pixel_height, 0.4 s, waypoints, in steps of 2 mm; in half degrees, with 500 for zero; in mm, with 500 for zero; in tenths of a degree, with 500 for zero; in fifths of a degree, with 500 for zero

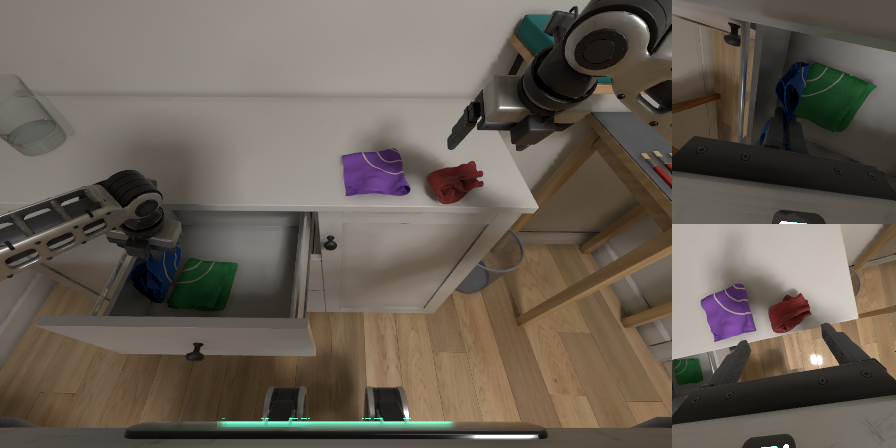R 242 281 363, 1 90 43, 100 0 -2, 100. L -391 522 292, -35 94 0, 94 35 -2, 4. Base. Head 0 54. Camera 1251, 0 81 58, 100 0 0

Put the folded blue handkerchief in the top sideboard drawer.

R487140485 L161260350500501508496 B500500500
